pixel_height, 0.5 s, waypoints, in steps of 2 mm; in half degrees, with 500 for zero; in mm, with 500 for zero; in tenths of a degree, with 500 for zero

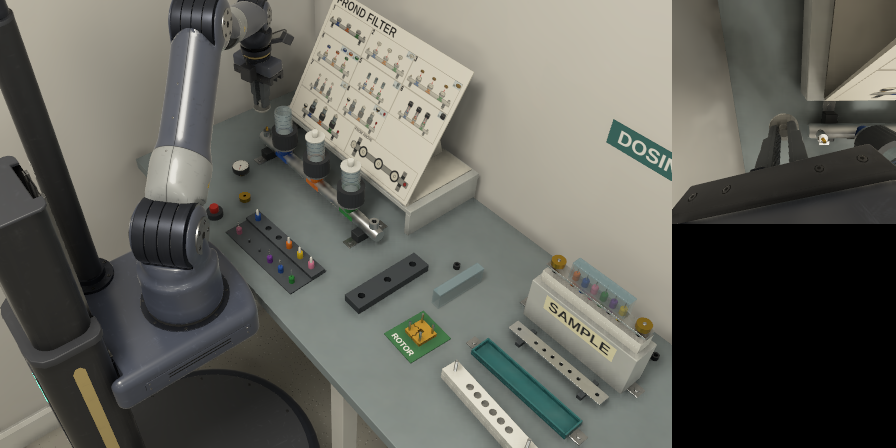R -183 1001 1426, 1 100 0, 81 -1 -59, 13. Base. Camera 1892, 0 70 71, 100 1 0

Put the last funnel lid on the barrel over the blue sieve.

R273090488500521500497 B500500500
